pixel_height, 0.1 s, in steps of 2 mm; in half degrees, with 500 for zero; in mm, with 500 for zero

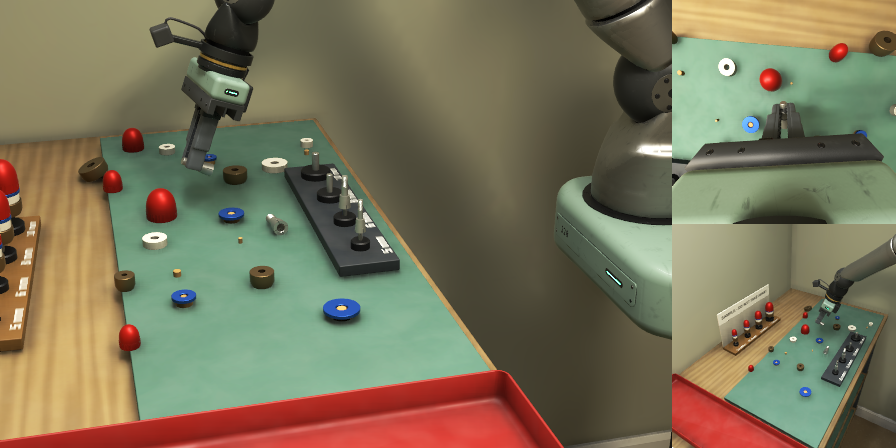R -189 497 1316, -33 93 -15, -41 0 91, 8. Camera 1435, 0 41 91, 100 1 0

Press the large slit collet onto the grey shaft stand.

R215153472491490518492
